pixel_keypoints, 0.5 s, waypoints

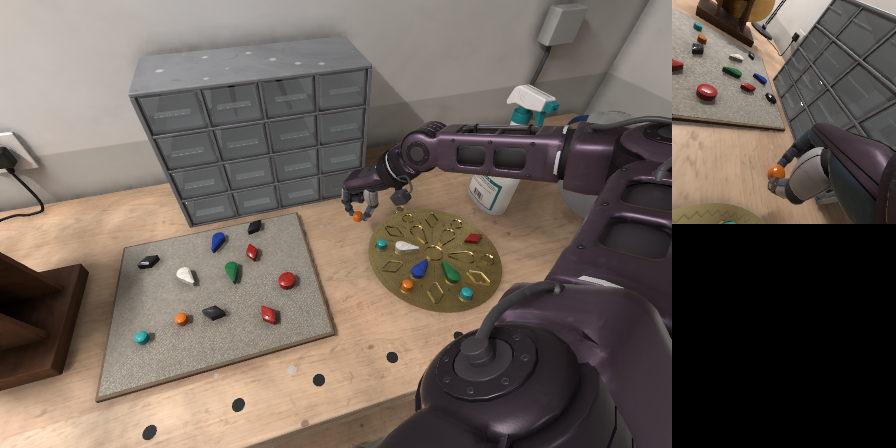R 43 -21 649, -2 69 72, -89 -34 30, 6, tips 13 26 104, 13 52 105, 6 38 53, -8 34 48, -18 34 44. Base. Head -43 46. Camera 1407, 0 -69 -72

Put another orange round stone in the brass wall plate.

R575401572570474564561469561t502514496i502485494m500500500r499501499l500501499 B500500500 E501500
